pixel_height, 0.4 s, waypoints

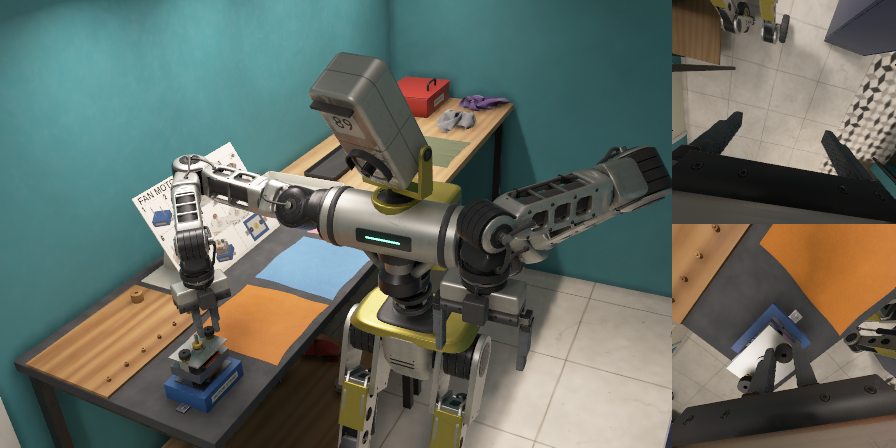R -330 841 1126, 0 100 0, 86 0 50, 23. L 171 635 763, 0 100 0, 89 0 -46, 110. Base. Camera 970, -3 47 88, 100 7 0

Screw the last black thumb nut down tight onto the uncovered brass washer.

R207328129500500500515 L479349335 B500500500
